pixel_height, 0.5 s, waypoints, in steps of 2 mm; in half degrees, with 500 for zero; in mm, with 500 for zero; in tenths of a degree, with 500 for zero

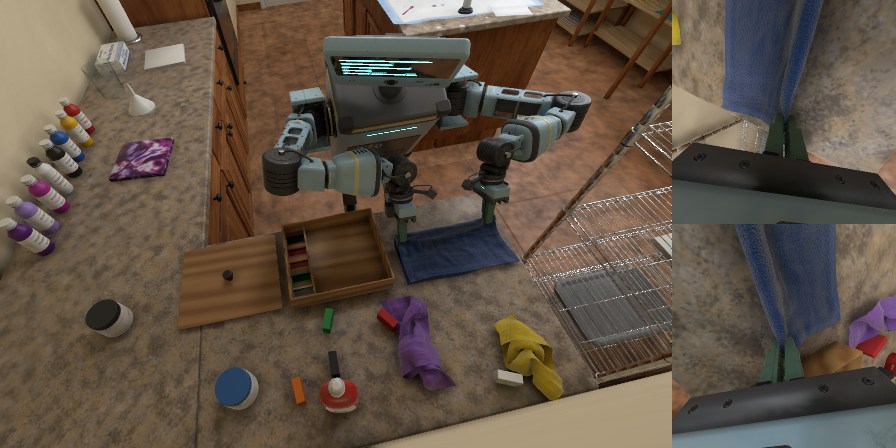R 154 808 516, 8 90 -43, 16 -44 -89, 5. L 417 811 573, 8 90 -43, -17 44 88, 5. Base. Camera 1763, -4 82 57, 100 5 0

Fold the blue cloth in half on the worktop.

R397229468493500498499 L479212466493500499500 B500499500
